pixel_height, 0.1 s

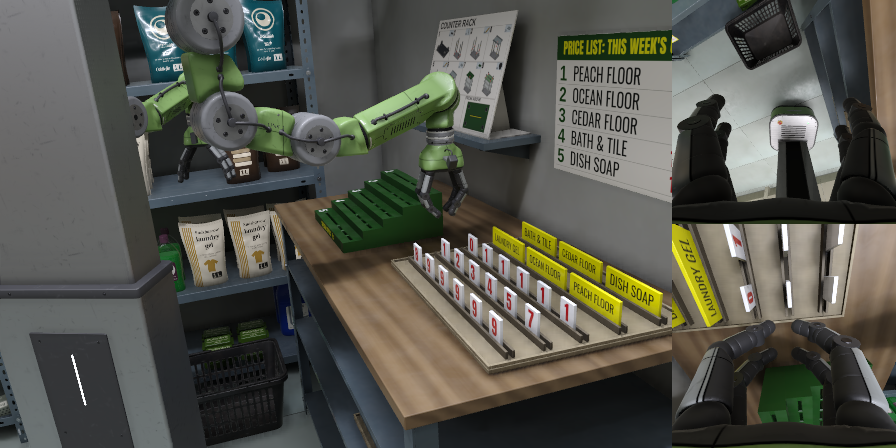R 204 376 1202, -1 100 0, -99 -1 -15, 17, tips 18 -17 147, 18 16 146, -18 16 146, -18 -16 146. L -410 336 1594, 0 100 0, 98 0 -19, 126, tips 18 74 147, 18 -74 147, -18 -74 147, -18 74 147. Base. Camera 503, -3 31 95, 100 9 0

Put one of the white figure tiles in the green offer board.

R452209124499497499500t500500500i500500500m500499500r500501500 L206175167500500500500 B500500500
